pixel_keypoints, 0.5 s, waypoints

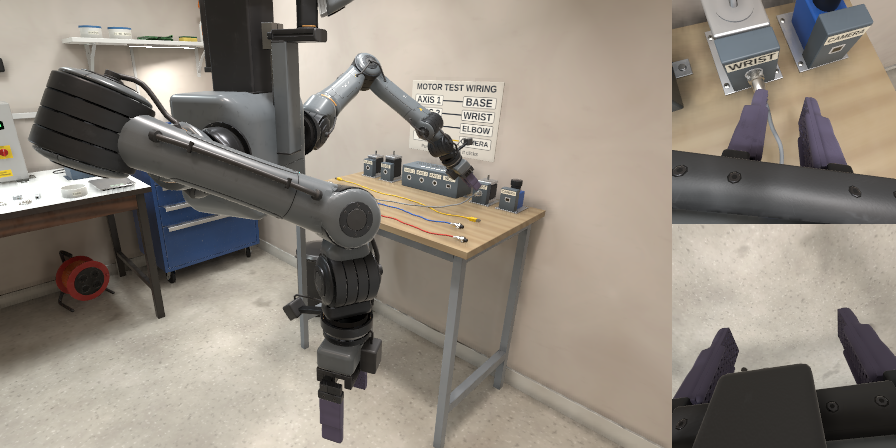R 15 260 597, 0 93 36, -37 33 -87, 94. L 501 -145 1505, 69 60 42, 24 35 -90, 31. Base. Camera 497, 0 -93 -36

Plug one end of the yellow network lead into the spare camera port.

R510662500521727500494811500 L604411495627451468627445469 B500500500
